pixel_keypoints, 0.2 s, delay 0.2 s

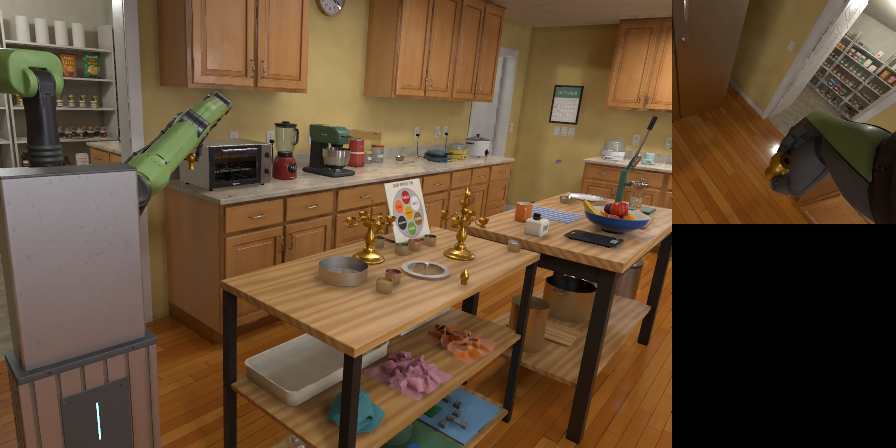R -523 -242 1762, -9 97 23, -91 -17 38, 30, tips 15 23 125, 23 68 125, 7 68 125, -10 43 56. Base. Camera 640, 5 -96 -26

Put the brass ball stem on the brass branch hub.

R357348500360400502352397499t501515497i499492498m500494498r500500500 B628488381
